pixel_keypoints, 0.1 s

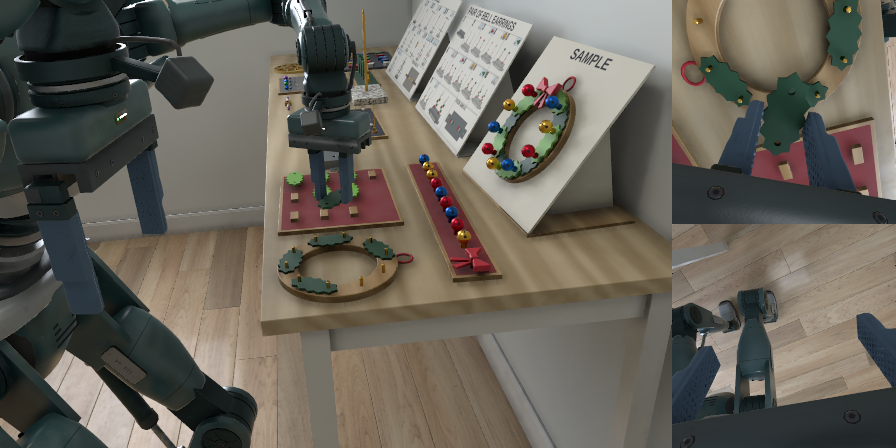R -164 22 459, 7 90 43, -11 44 -89, 110. L -4 -47 895, 7 90 44, -89 -14 43, 33. Base. Camera 1253, -7 -90 -43

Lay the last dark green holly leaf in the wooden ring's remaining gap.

R248311499319488500246612500 L504350446496467450522476448 B500500500
